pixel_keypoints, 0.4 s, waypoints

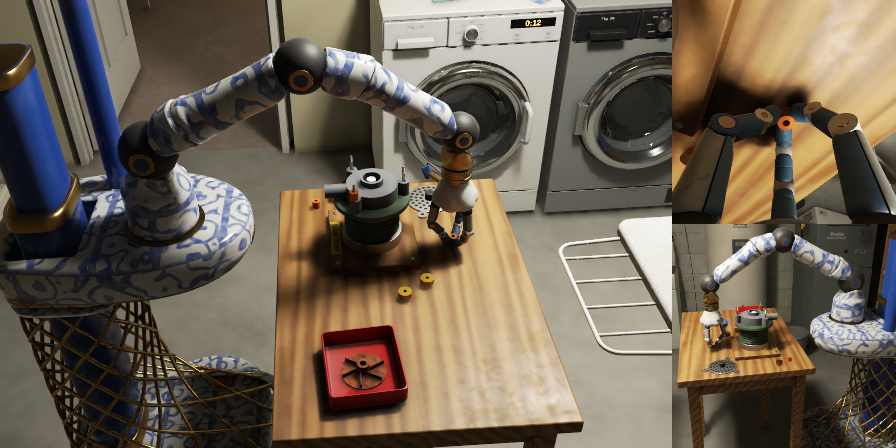R 241 27 1537, 5 79 61, 100 -7 2, 10, tips 0 -11 146, 13 7 147, -11 6 146. Base. Camera 1784, -4 -79 -61

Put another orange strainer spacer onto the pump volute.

R601343439594424442604422443t500514492i480489487m518490488 B500500500
